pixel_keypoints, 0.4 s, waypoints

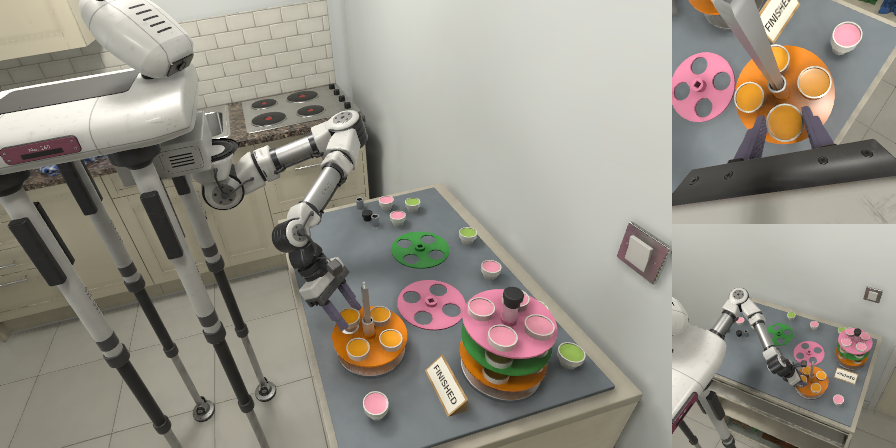R 29 203 931, 56 80 22, -52 55 -66, 49. Base. Camera 808, -11 -81 -58

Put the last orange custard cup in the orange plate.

R483581511518628507506655514 B500500500
